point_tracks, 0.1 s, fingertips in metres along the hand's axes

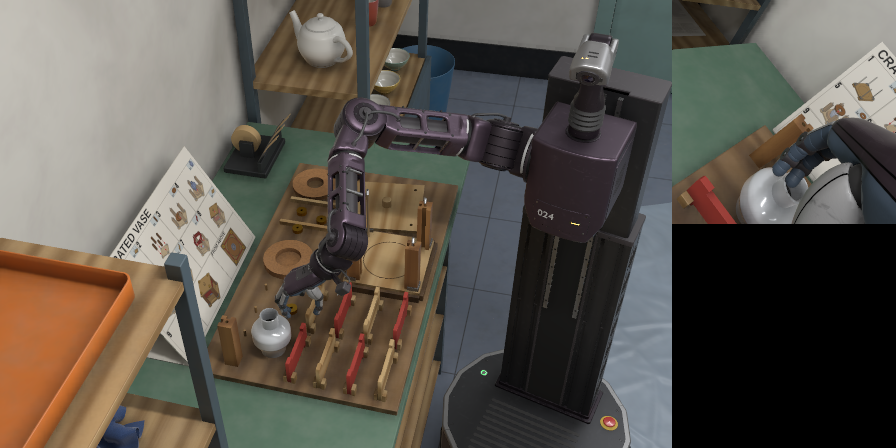R -68 174 1724, 5 74 67, -100 2 5, 44, tips 12 11 104, 20 68 105, 6 68 105, -8 34 55, -18 33 50. Base. Camera 1468, -4 -74 -67
0: (296.4, 267.5, 1.644)
1: (316.9, 309.6, 1.723)
2: (285.0, 309.9, 1.726)
3 thumb: (0.012, 0.011, 0.104)
4 index: (0.020, 0.068, 0.105)
5 middle: (0.006, 0.068, 0.105)
6 ring: (-0.008, 0.034, 0.055)
7 little: (-0.018, 0.033, 0.050)
base: (0.000, 0.000, 0.000)

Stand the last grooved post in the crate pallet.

0: (262.0, 266.6, 1.655)
1: (283.6, 310.1, 1.731)
2: (252.3, 307.9, 1.739)
6 ring: (-0.008, 0.034, 0.056)
